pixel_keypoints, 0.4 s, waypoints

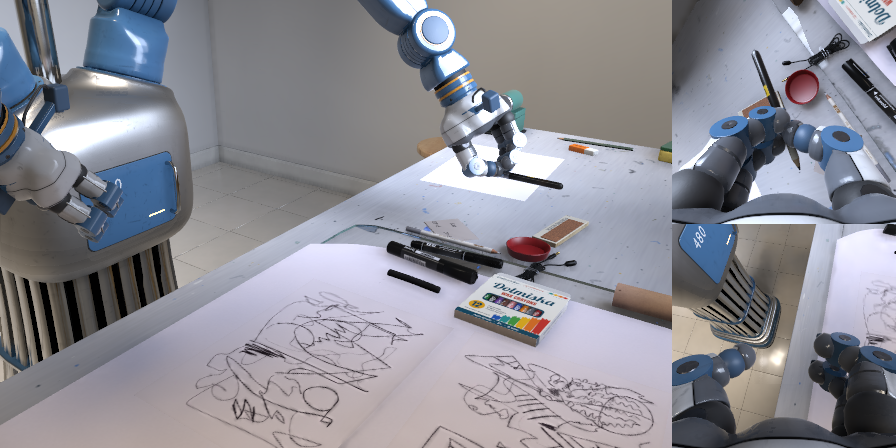R -286 -18 664, 21 48 85, 90 24 -35, 50, tips 0 -37 108, 15 35 110, -16 35 110. L 247 -88 927, 52 85 5, -83 52 -22, 0, tips 0 10 109, 15 -4 110, -15 -9 112. Camera 1169, 0 -92 -40

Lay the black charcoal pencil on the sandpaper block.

R160375500213462499258484501t500500500i500500500m500499500 L651324533687426541693417546t500495496i500501499m502507494
